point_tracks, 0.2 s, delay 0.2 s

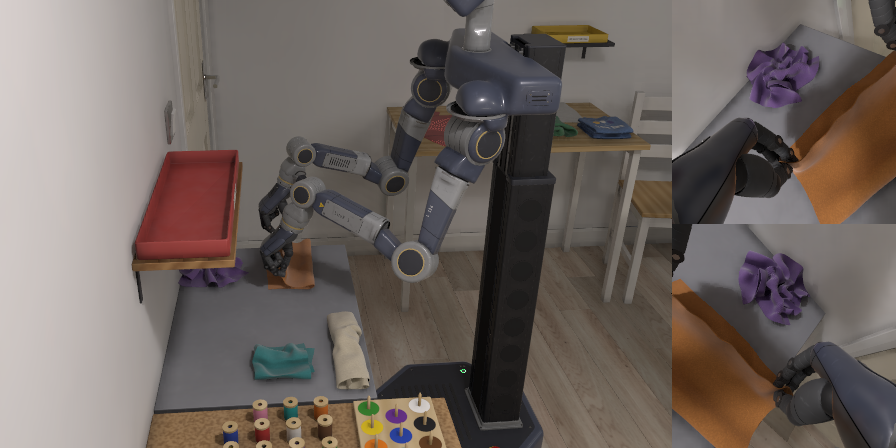R -156 21 1966, 20 85 49, -94 30 -14, 0, tips 17 46 122, 23 56 125, 6 53 124, -10 43 56, -22 42 51. L -132 119 1768, 21 88 42, 98 -15 -16, 0, tips 17 -51 121, 27 -54 126, 6 -48 122, -10 -43 56, -22 -41 51. Base. Camera 942, 0 -90 -44
0: (268.6, 193.1, 1.908)
1: (282.5, 229.3, 1.968)
2: (275.7, 231.5, 1.965)
3: (0.017, 0.046, 0.122)
4: (0.023, 0.056, 0.125)
5: (0.006, 0.053, 0.124)
6: (-0.010, 0.043, 0.056)
7: (-0.022, 0.042, 0.051)
10: (270.9, 228.3, 1.718)
11: (286.4, 269.8, 1.767)
12: (278.8, 270.9, 1.770)
13: (0.017, -0.051, 0.121)
14: (0.027, -0.054, 0.126)
15: (0.006, -0.048, 0.122)
16: (-0.010, -0.043, 0.056)
17: (-0.022, -0.041, 0.051)
base: (0.000, 0.000, 0.000)

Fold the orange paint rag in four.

0: (264.4, 197.8, 1.912)
1: (279.7, 233.4, 1.972)
2: (272.9, 235.8, 1.970)
3: (0.017, 0.058, 0.116)
4: (0.021, 0.048, 0.122)
5: (0.006, 0.047, 0.121)
6: (-0.011, 0.043, 0.056)
10: (266.5, 233.7, 1.724)
11: (283.7, 274.4, 1.772)
12: (276.2, 275.7, 1.775)
13: (0.018, -0.066, 0.112)
14: (0.021, -0.039, 0.119)
15: (0.005, -0.042, 0.118)
16: (-0.011, -0.043, 0.056)
17: (-0.021, -0.041, 0.051)
